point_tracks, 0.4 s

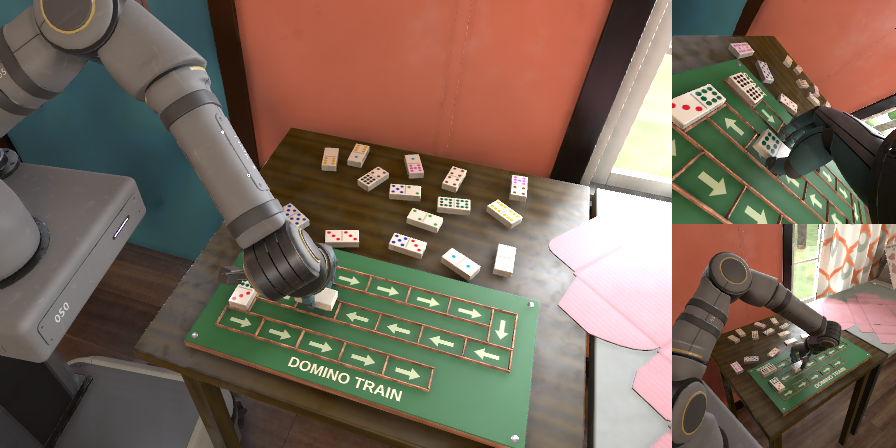R -28 96 734, 2 70 71, 34 -67 66, 23, tips 13 21 104, 18 56 105, 3 57 105. Base. Camera 637, -2 -70 -71
0: (311.1, 232.4, 0.649)
1: (309.5, 302.9, 0.720)
2: (320.7, 279.7, 0.748)
3: (0.013, 0.021, 0.104)
4: (0.018, 0.056, 0.105)
5: (0.003, 0.057, 0.105)
base: (0.000, 0.000, 0.000)

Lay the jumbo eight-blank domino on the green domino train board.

0: (312.3, 236.5, 0.656)
1: (312.5, 301.8, 0.731)
2: (319.8, 286.5, 0.750)
3: (0.015, 0.035, 0.101)
4: (0.018, 0.047, 0.103)
5: (0.003, 0.053, 0.104)
